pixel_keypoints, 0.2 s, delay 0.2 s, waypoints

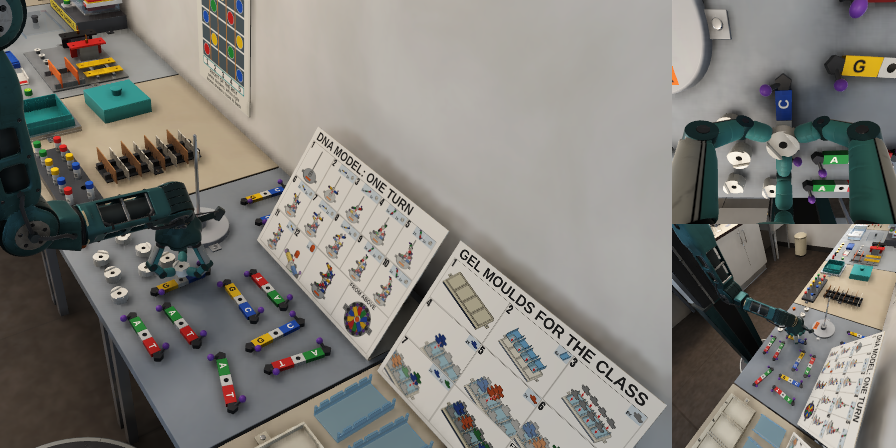R -323 100 1439, -8 79 61, 11 62 -78, 28, tips 0 -23 135, 19 11 135, -19 11 135. Base. Camera 1016, 8 -79 -61

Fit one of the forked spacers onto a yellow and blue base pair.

R343512504347569500345585509t500511494i486489490m515488489 B500500500
